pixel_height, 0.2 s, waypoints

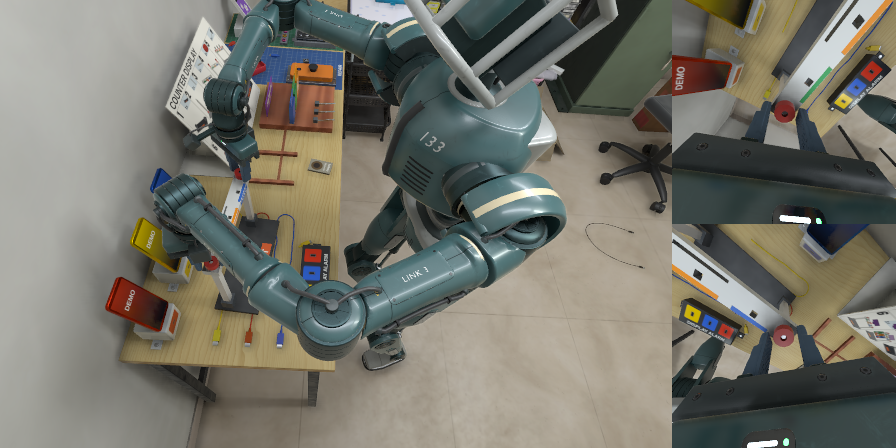R -184 691 586, -1 100 -1, -71 0 70, 36. L -211 692 347, 1 100 -2, 96 0 27, 36. Base. Camera 906, 5 84 54, 100 -6 0

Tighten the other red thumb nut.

R239170216500500500465 L210260215500500500464 B500500500
